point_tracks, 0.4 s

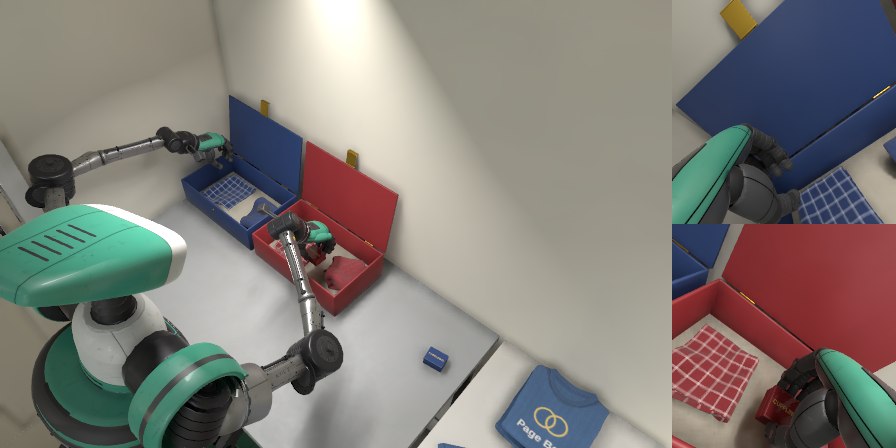R -63 73 1457, 1 68 73, 68 -54 49, 36, tips 14 19 124, 21 70 125, 4 70 125, -12 69 122, -28 67 109. L -354 -198 1653, 18 53 83, -67 68 -29, 23, tips 15 -28 124, 21 -65 125, 4 -66 126, -13 -66 121, -27 -68 110. Base. Camera 1205, -1 -69 -73
0: (310.4, 219.6, 1.369)
1: (305.2, 254.9, 1.443)
2: (319.3, 243.6, 1.470)
3: (0.014, 0.019, 0.124)
4: (0.021, 0.070, 0.125)
5: (0.004, 0.070, 0.125)
6: (-0.012, 0.069, 0.122)
7: (-0.028, 0.067, 0.109)
10: (209.0, 135.2, 1.554)
11: (218.5, 165.0, 1.647)
12: (228.3, 156.3, 1.660)
13: (0.015, -0.028, 0.124)
14: (0.021, -0.065, 0.125)
15: (0.004, -0.066, 0.126)
16: (-0.013, -0.066, 0.121)
17: (-0.027, -0.068, 0.110)
base: (0.000, 0.000, 0.000)

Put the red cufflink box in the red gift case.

0: (308.3, 220.7, 1.381)
1: (305.2, 254.1, 1.459)
2: (315.5, 245.9, 1.479)
3: (0.013, 0.034, 0.122)
4: (0.021, 0.062, 0.124)
5: (0.004, 0.065, 0.124)
6: (-0.012, 0.067, 0.121)
7: (-0.027, 0.067, 0.109)
10: (209.0, 135.2, 1.554)
11: (218.5, 165.0, 1.647)
12: (228.4, 156.2, 1.660)
16: (-0.013, -0.066, 0.122)
